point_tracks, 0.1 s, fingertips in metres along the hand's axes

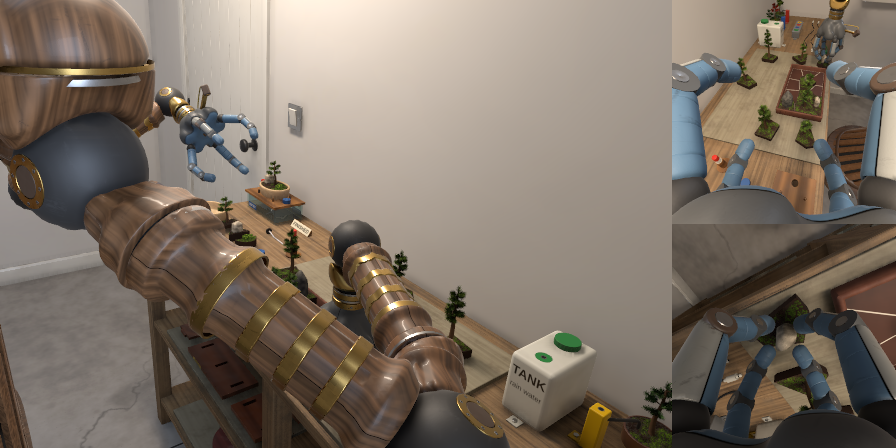R 12 295 924, -6 92 38, 57 -28 78, 38, tips 0 -29 179, 29 0 179, 0 29 179, -29 0 179. L -268 -176 1321, 69 59 -42, -24 -37 -90, 131, tips 0 76 179, 76 0 179, 0 -75 179, -76 0 179. Base. Camera 690, 6 -92 -38
0: (346.3, 330.9, 0.879)
1: (332.4, 396.3, 0.901)
2: (350.5, 379.2, 0.947)
3 thumb: (0.000, -0.029, 0.179)
4 index: (0.029, 0.000, 0.179)
5 middle: (0.000, 0.029, 0.179)
6 ring: (-0.029, 0.000, 0.179)
10: (203.0, 130.4, 1.372)
11: (217.2, 139.0, 1.253)
12: (242.2, 167.9, 1.389)
13 thumb: (0.000, 0.076, 0.179)
14 index: (0.076, 0.000, 0.179)
15 middle: (0.000, -0.075, 0.179)
16 ring: (-0.076, 0.000, 0.179)
base: (0.000, 0.000, 0.000)

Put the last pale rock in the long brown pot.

0: (345.5, 336.2, 0.883)
1: (333.5, 399.6, 0.910)
2: (348.3, 385.3, 0.947)
3 thumb: (0.000, -0.023, 0.179)
4 index: (0.023, 0.000, 0.179)
5 middle: (0.000, 0.023, 0.179)
6 ring: (-0.023, 0.000, 0.179)
10: (203.0, 130.4, 1.372)
11: (217.1, 139.0, 1.253)
12: (242.2, 168.0, 1.389)
14 index: (0.075, 0.000, 0.180)
15 middle: (0.000, -0.076, 0.179)
